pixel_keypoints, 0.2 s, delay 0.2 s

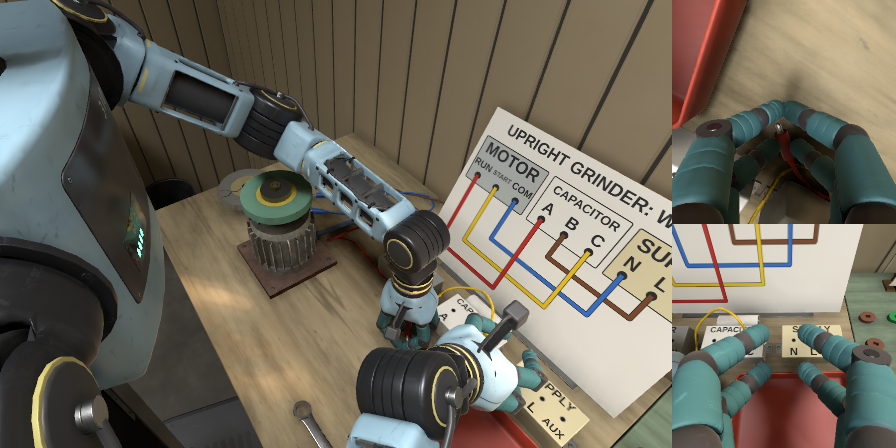R 207 162 510, 66 11 74, 56 59 -58, 21, tips 19 -19 131, 19 19 131, -19 19 131, -19 -19 131. L 117 187 703, 4 74 67, -90 -27 36, 0, tips 18 6 130, 19 -7 131, -19 -11 131, -19 13 131. Base. Camera 1453, -2 -70 -72

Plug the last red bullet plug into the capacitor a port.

R624718500653674502681717497t500500500i500500500m500500500r500500500 L556606488546666493556676490t500497499i500504498m500505499r500495498 B500500500
